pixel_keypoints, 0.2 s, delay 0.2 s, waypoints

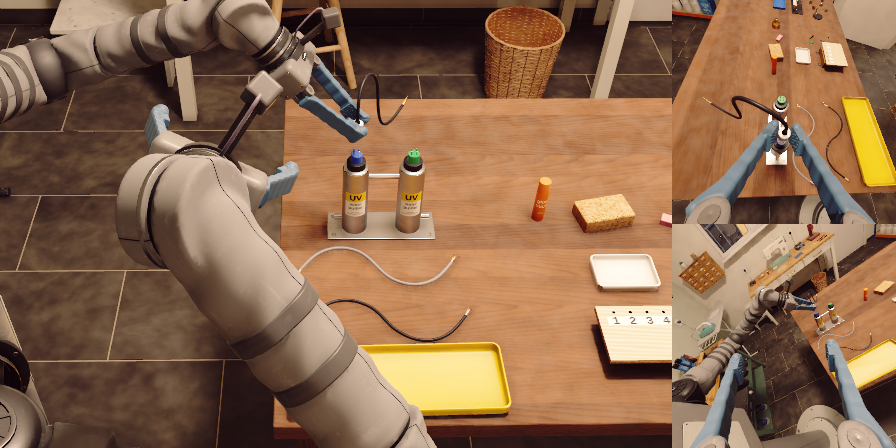R -113 -72 877, -2 -26 97, 91 40 12, 124. L 30 -150 1348, 67 58 47, -11 70 -71, 16. Camera 1059, 1 -71 -70

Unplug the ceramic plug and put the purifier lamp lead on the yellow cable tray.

L463244470519330475520318467
